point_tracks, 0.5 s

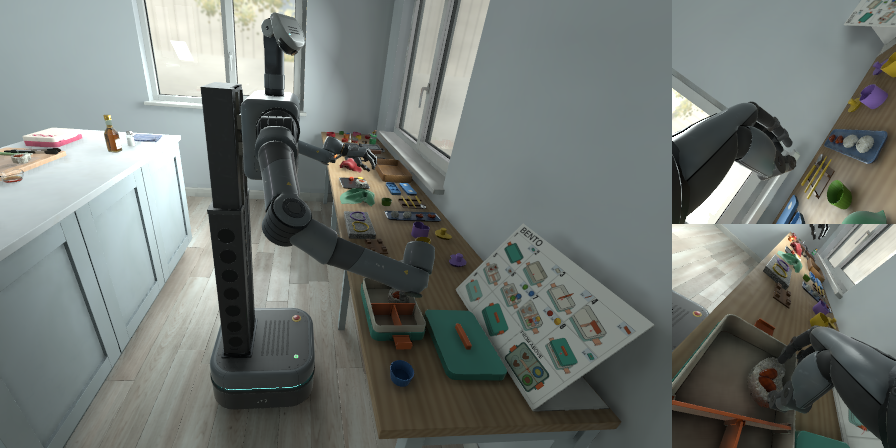R 204 201 984, -1 88 48, 15 -48 87, 28, tips 17 16 123, 26 76 125, 6 44 75, -13 40 66. L 170 -279 1573, 61 67 42, -75 32 57, 13, tips 17 -32 124, 25 -62 124, 6 -62 124, -13 -40 66. Base. Camera 669, 8 -88 -46
0: (405.7, 256.1, 0.926)
1: (401.5, 293.4, 0.963)
2: (400.9, 283.3, 1.004)
3: (0.017, 0.016, 0.123)
4: (0.026, 0.076, 0.125)
5: (0.006, 0.044, 0.075)
6: (-0.013, 0.040, 0.066)
10: (355.3, 147.8, 1.522)
11: (366.7, 168.0, 1.582)
12: (372.2, 165.1, 1.563)
13: (0.017, -0.032, 0.124)
14: (0.025, -0.062, 0.124)
15: (0.006, -0.062, 0.124)
16: (-0.013, -0.040, 0.066)
base: (0.000, 0.000, 0.000)

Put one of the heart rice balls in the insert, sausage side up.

0: (409.5, 256.1, 0.927)
1: (402.6, 292.8, 0.965)
2: (401.1, 283.8, 1.003)
3: (0.017, 0.020, 0.124)
4: (0.026, 0.073, 0.125)
5: (0.006, 0.044, 0.076)
6: (-0.013, 0.040, 0.067)
10: (355.3, 147.8, 1.522)
11: (366.7, 167.9, 1.582)
12: (372.2, 165.1, 1.563)
13: (0.016, -0.032, 0.124)
16: (-0.013, -0.041, 0.066)
